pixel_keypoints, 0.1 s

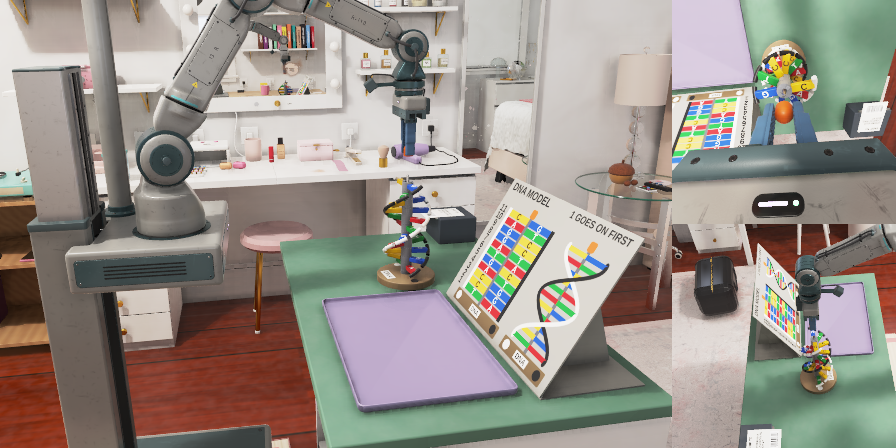R 164 -171 1352, 2 95 31, -17 -30 94, 21. Base. Camera 1319, -2 -95 -30

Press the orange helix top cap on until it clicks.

R571307499572388507569385492 B500500500
